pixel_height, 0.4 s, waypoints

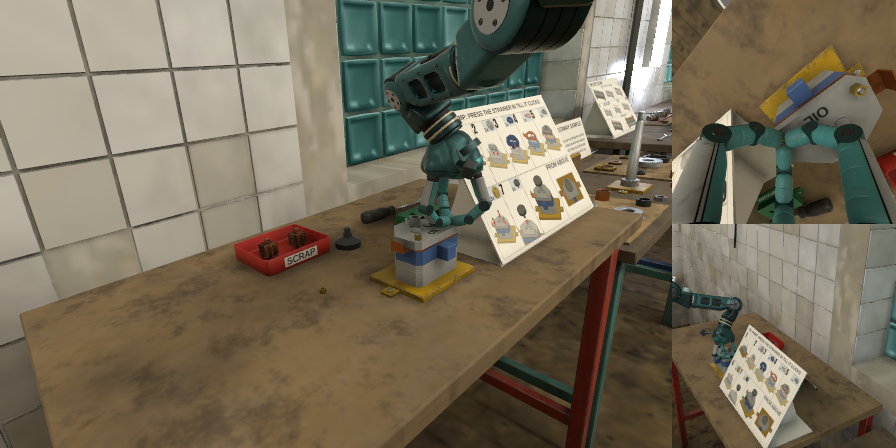R 178 258 666, 0 100 0, -88 0 48, 5, tips 0 -11 135, 9 5 135, -10 5 135. Base. Camera 346, -3 34 94, 100 8 0

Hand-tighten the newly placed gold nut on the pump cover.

R449225088500471499504t500497500i502501500m499501500 B500500500
